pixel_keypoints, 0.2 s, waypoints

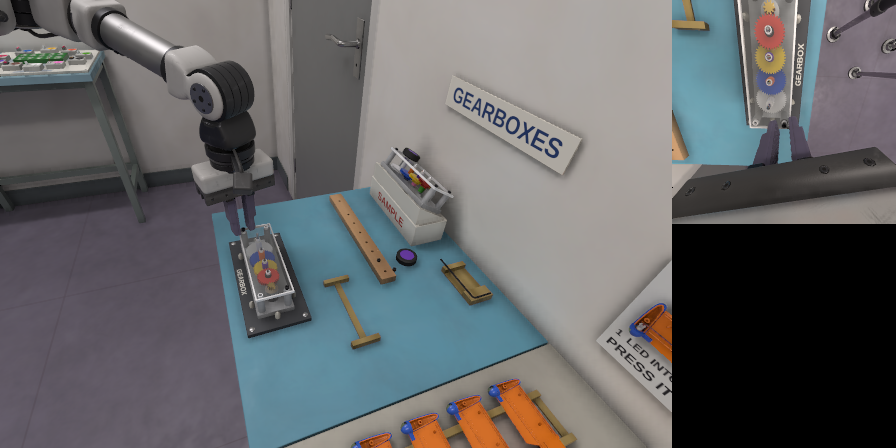R -160 1 586, -5 78 63, -81 34 -48, 15. Base. Camera 444, 5 -78 -63

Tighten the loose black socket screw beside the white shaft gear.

R397406501413491507400508493
